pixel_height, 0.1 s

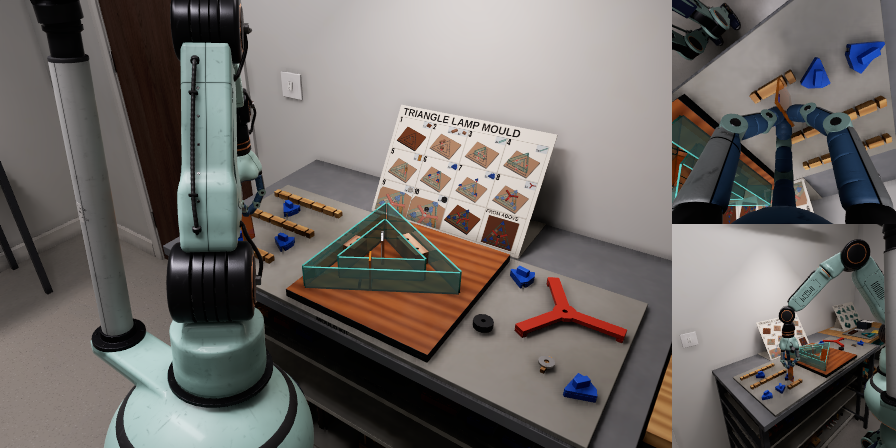R -240 621 1108, 0 100 1, 14 -1 99, 2, tips 0 -8 146, 11 6 146, -6 3 146. Base. Camera 756, -2 52 86, 100 5 0

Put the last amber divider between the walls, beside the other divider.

R254196177499501500498t500505497i492495496m507497496 B500500500
